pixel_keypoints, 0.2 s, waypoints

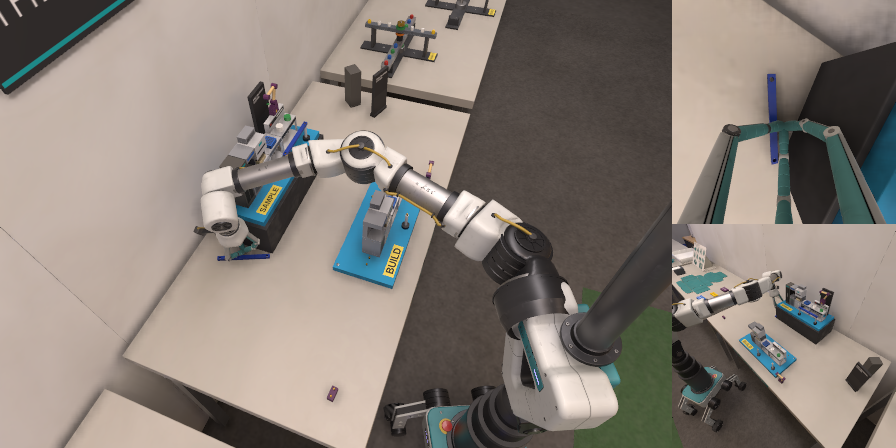R -274 75 1276, -1 35 94, 47 -82 31, 0, tips 0 -5 200, 4 3 200, -6 3 200. Base. Camera 1084, -3 -60 -80

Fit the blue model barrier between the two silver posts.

R400520507406544506410535506t500505498i494495497m506497498 B500500500
